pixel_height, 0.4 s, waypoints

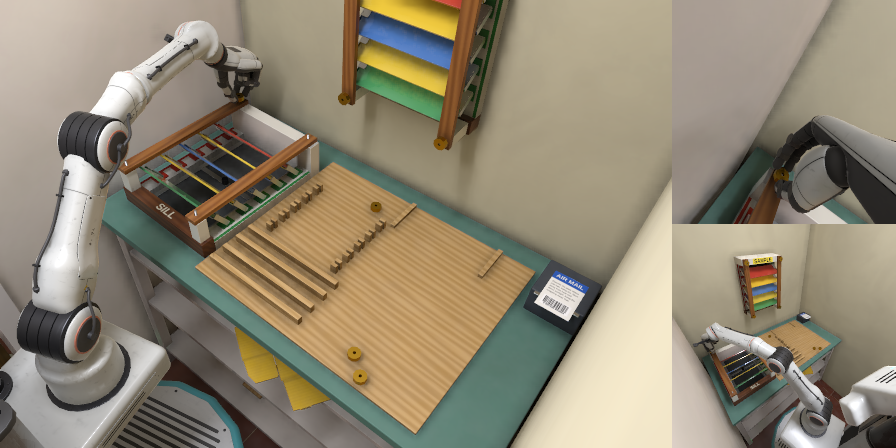R -271 883 1373, -4 99 13, 56 -8 82, 16, tips 14 50 175, 35 83 177, 9 92 178, -14 61 79, -31 60 72. Base. Camera 1034, 1 72 70, 100 -2 0

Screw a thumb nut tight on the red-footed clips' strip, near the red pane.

R235092151500501500499t500499500i500501500m500500500r500500500l501500500 B500500500
